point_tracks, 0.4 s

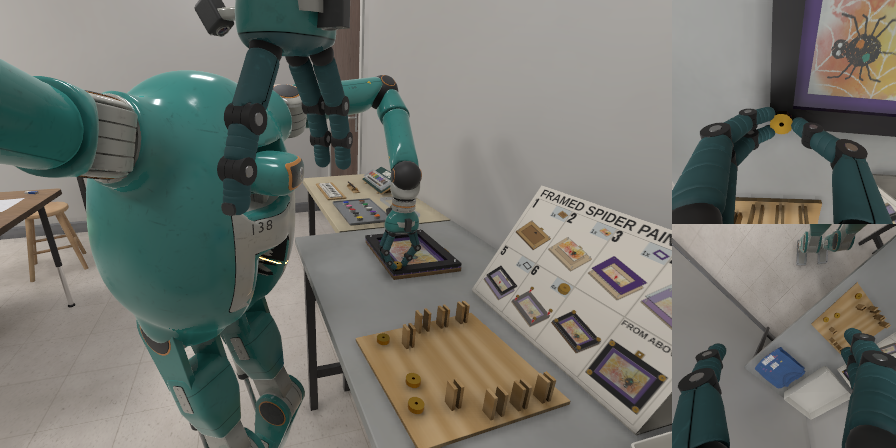R -34 -46 306, 0 93 37, 42 -34 84, 126, tips 0 -75 146, 12 74 147, -12 74 147. L 167 101 988, -2 94 35, 97 -7 24, 17, tips 0 17 145, 12 -18 146, -12 -17 146. Base. Camera 1264, -1 -93 -37
0: (286.2, 0.6, 0.262)
1: (236.4, 190.8, 0.245)
2: (331.6, 152.1, 0.368)
3: (0.000, -0.075, 0.146)
4: (0.012, 0.074, 0.147)
5: (-0.012, 0.074, 0.147)
10: (401.3, 218.5, 0.947)
11: (404.0, 260.2, 0.993)
12: (391.1, 261.4, 0.984)
13: (0.000, 0.017, 0.145)
14: (0.012, -0.018, 0.146)
15: (-0.012, -0.017, 0.146)
base: (0.000, 0.000, 0.000)

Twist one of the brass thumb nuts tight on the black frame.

0: (285.8, -0.3, 0.262)
1: (236.2, 190.0, 0.245)
2: (331.5, 151.6, 0.367)
10: (401.3, 218.5, 0.944)
11: (401.5, 261.9, 0.980)
12: (393.9, 259.6, 0.993)
13: (0.000, 0.008, 0.142)
14: (0.012, -0.009, 0.143)
15: (-0.012, -0.009, 0.143)
